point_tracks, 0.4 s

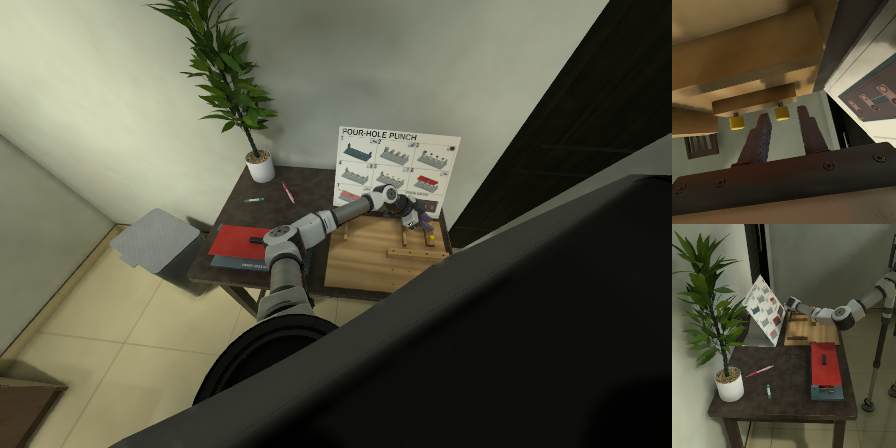R 339 -1 815, 82 41 40, 11 -80 59, 33. Camera 696, 0 -60 -80
0: (405.4, 208.1, 0.766)
1: (429.2, 228.5, 0.799)
2: (427.2, 216.9, 0.830)

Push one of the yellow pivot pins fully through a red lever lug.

0: (405.5, 208.1, 0.766)
1: (428.8, 225.8, 0.806)
2: (427.7, 219.5, 0.823)
